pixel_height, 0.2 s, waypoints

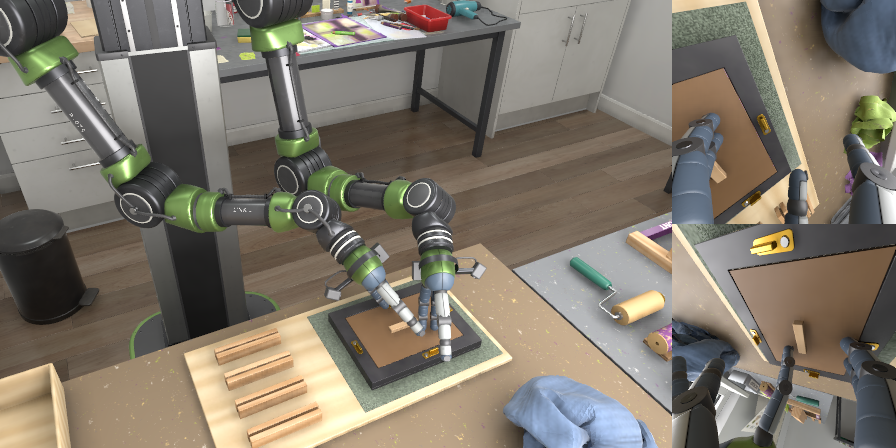R 127 728 712, 60 79 -15, -27 38 89, 126, tips 0 -75 145, 12 69 148, -12 74 147. L 183 727 652, 3 87 -49, 2 -49 -87, 126, tips 0 75 145, 12 -76 146, -12 -75 146. Base. Camera 809, 1 60 80, 100 -1 0

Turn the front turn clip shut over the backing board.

R397309092500502498499t500500500i500493502m500500500 L433342064495501501500i500498499m500489495 B500500500
